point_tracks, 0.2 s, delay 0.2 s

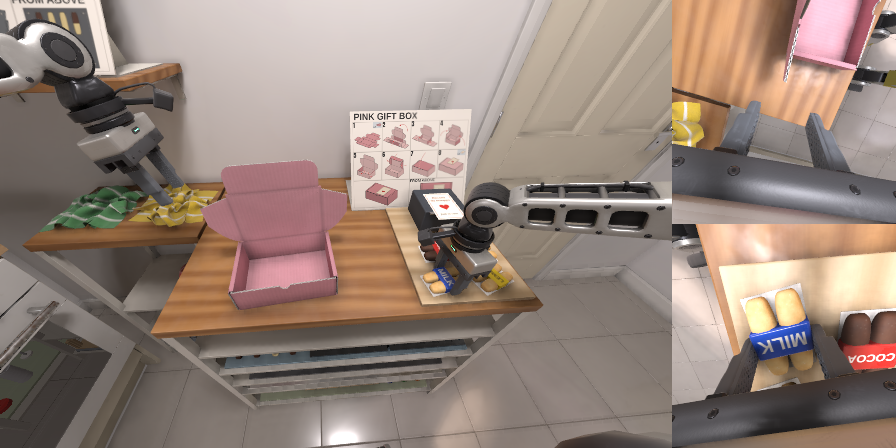R 256 123 515, 1 74 67, -23 -65 73, 56. L -314 -65 423, 21 71 68, 17 66 -74, 50. Base. Head -10 42. Camera 465, 0 -74 -67
0: (466.1, 240.6, 0.434)
1: (456.5, 291.1, 0.487)
2: (437.0, 263.8, 0.542)
10: (112.6, 125.0, 0.342)
11: (161.1, 199.4, 0.397)
12: (175.2, 179.1, 0.449)
base: (0.000, 0.000, 0.000)
head: (-0.174, 0.734)

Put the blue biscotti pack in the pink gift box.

0: (464.7, 203.5, 0.377)
1: (450.2, 263.6, 0.433)
2: (435.4, 239.1, 0.482)
10: (112.5, 125.0, 0.342)
11: (161.0, 199.4, 0.397)
12: (175.1, 179.1, 0.449)
